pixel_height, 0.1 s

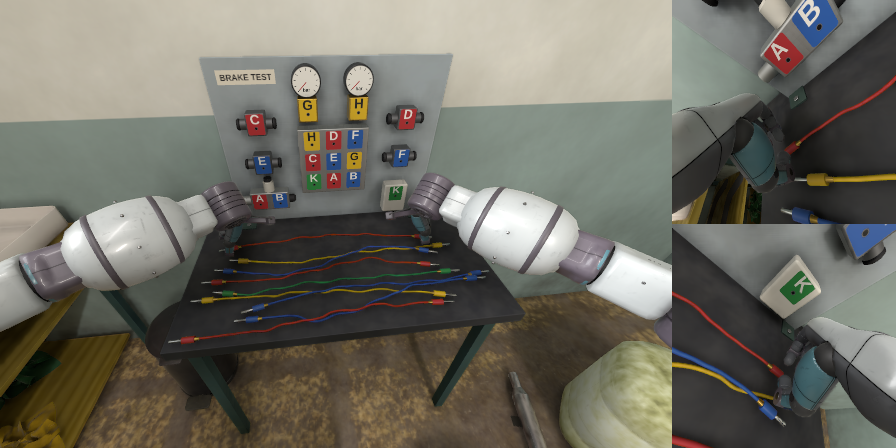R 269 536 635, 28 96 2, 10 -5 99, 10, tips 24 37 133, 26 79 135, 8 54 93. L -315 536 581, -28 96 -4, 33 6 -94, 10, tips 24 -36 133, 26 -80 135, 9 -54 93. Base. Head -3 38. Camera 556, 0 62 79, 100 0 0

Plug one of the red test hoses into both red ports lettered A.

R418236004500500500499t500500500i500500500m500500500 L231248006500499500501t500500500i500500499m500501500
